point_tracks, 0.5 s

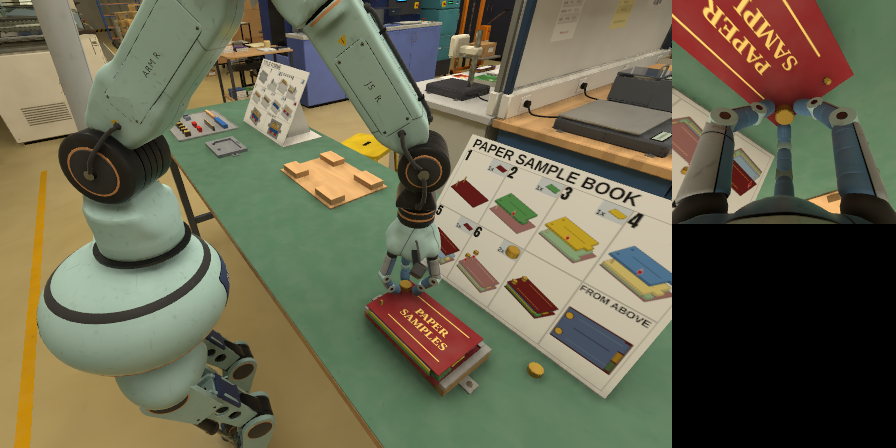R 133 113 633, 2 82 58, -81 -33 49, 26, tips 0 -21 147, 19 11 146, -18 11 147. Base. Camera 527, -2 -82 -58
0: (412.4, 231.8, 0.564)
1: (416.6, 287.6, 0.621)
2: (394.4, 277.5, 0.644)
3: (0.000, -0.021, 0.147)
4: (0.019, 0.011, 0.146)
5: (-0.018, 0.011, 0.147)
base: (0.000, 0.000, 0.000)

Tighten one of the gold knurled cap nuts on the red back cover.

0: (412.5, 231.6, 0.564)
1: (411.5, 284.1, 0.629)
2: (399.4, 280.6, 0.637)
3: (0.000, -0.016, 0.146)
4: (0.012, 0.007, 0.146)
5: (-0.013, 0.007, 0.146)
